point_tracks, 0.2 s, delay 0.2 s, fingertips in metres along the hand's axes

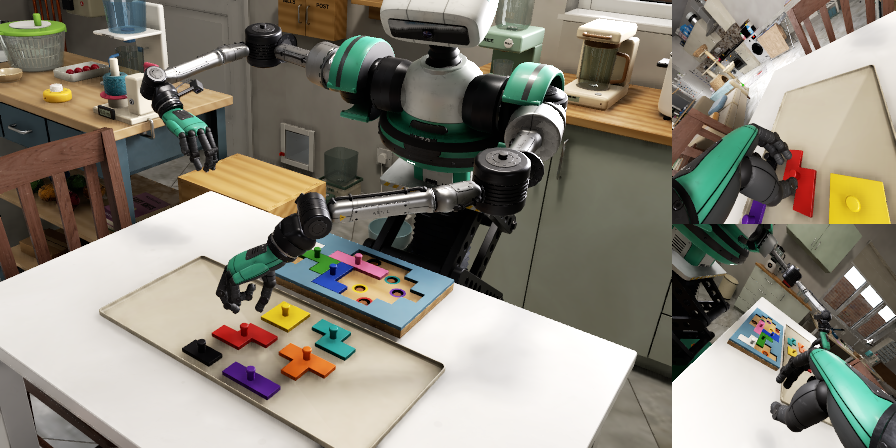R -301 -134 1495, 17 95 28, 70 8 -71, 26, tips 15 26 124, 23 67 125, 7 67 125, -9 40 66, -21 39 59. L -156 142 1168, -9 88 47, 100 8 4, 25, tips 15 -27 125, 24 -67 125, 6 -67 126, -10 -40 66, -21 -39 59. Base. Camera 737, 3 -89 -46
0: (190.3, 111.6, 1.462)
1: (197.0, 163.9, 1.512)
2: (208.3, 164.2, 1.479)
3 thumb: (0.015, 0.026, 0.124)
4 index: (0.023, 0.067, 0.125)
5 middle: (0.007, 0.067, 0.125)
6 ring: (-0.009, 0.040, 0.066)
7 little: (-0.021, 0.039, 0.059)
10: (248.7, 244.7, 1.112)
11: (259.8, 304.0, 1.169)
12: (234.2, 302.2, 1.168)
13 thumb: (0.015, -0.027, 0.125)
14 index: (0.024, -0.067, 0.125)
15 middle: (0.006, -0.067, 0.126)
16 ring: (-0.010, -0.040, 0.066)
17 little: (-0.021, -0.039, 0.059)
base: (0.000, 0.000, 0.000)

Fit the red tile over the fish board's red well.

0: (190.4, 111.5, 1.462)
1: (197.0, 163.8, 1.512)
2: (208.4, 164.1, 1.479)
10: (244.4, 255.1, 1.112)
11: (255.5, 314.2, 1.168)
12: (229.7, 312.8, 1.165)
